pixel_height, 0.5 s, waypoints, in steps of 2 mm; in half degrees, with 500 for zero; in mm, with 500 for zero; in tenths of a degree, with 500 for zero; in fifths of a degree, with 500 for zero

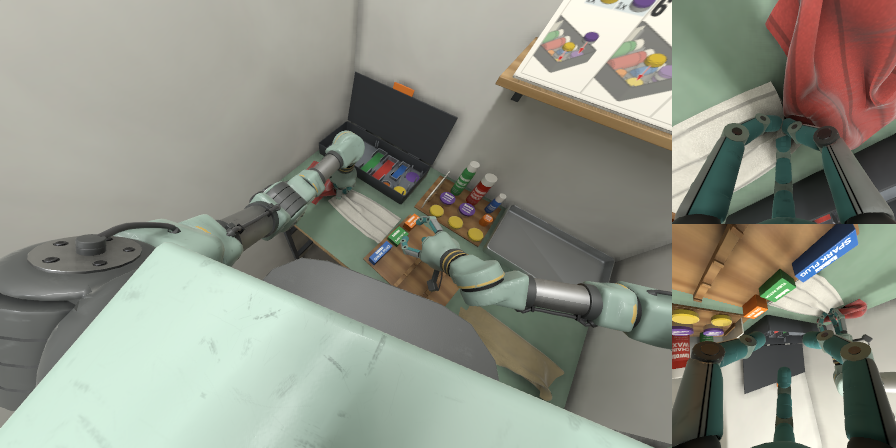R 225 577 296, -17 64 75, -79 -55 29, 50, tips 0 -33 147, 28 17 147, -28 17 146. L 15 707 542, -8 99 7, -73 -11 67, 2, tips 0 4 146, 10 -5 146, -9 -6 145. Base. Head 22 60. Camera 1525, 0 87 50, 100 0 0

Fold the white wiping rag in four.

R417234474500500500499t500500500i500500500m500500500 L341188423500500500530t500474481i467518472m529518475 B500500500 E497499
